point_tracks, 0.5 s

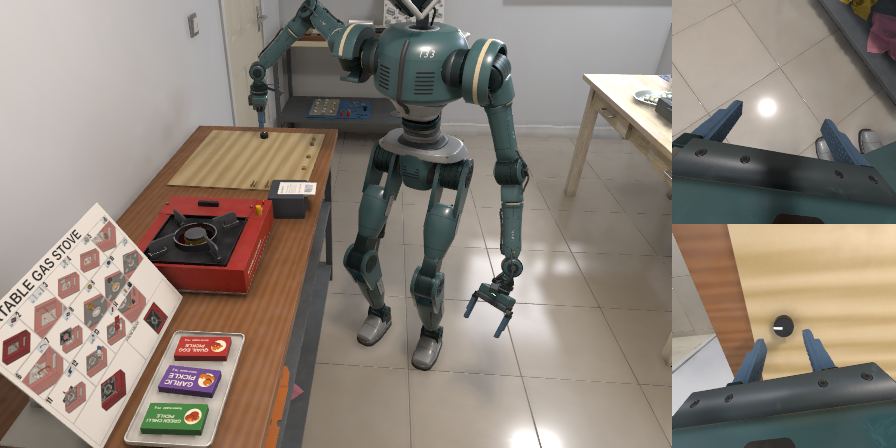R -298 -408 2061, 1 85 53, 3 53 -85, 51. L 470 322 1644, -41 90 16, -61 -40 69, 110. Base. Camera 1618, -1 -85 -53
0: (258.7, 92.7, 1.997)
1: (262.0, 118.7, 2.091)
2: (260.4, 125.1, 2.031)
10: (498.1, 290.3, 1.624)
11: (465.2, 312.6, 1.688)
12: (497.8, 334.1, 1.599)
base: (0.000, 0.000, 0.000)

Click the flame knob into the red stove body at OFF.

0: (258.7, 92.5, 1.999)
1: (262.1, 118.4, 2.094)
2: (260.4, 124.9, 2.034)
